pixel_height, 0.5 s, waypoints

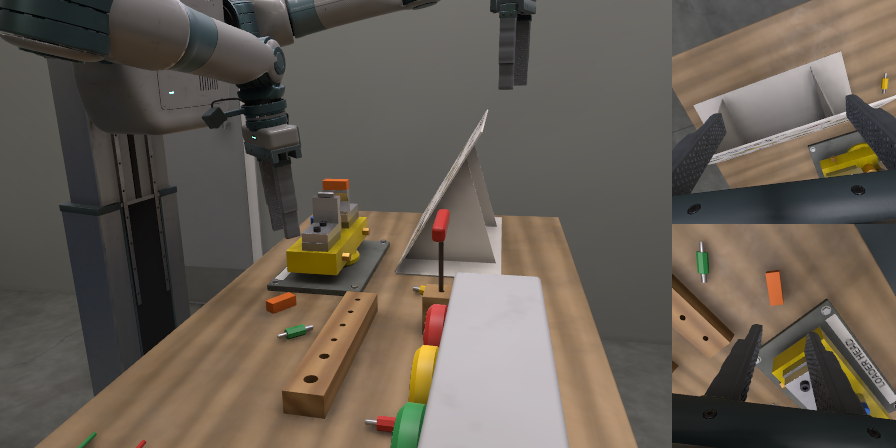R -93 254 893, 10 99 5, -45 0 89, 46. L 328 47 1087, 0 100 0, -46 0 -89, 128. Base. Camera 387, -1 27 96, 100 4 0

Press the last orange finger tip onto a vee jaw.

R279279049493470509500 L513081338 B500500500
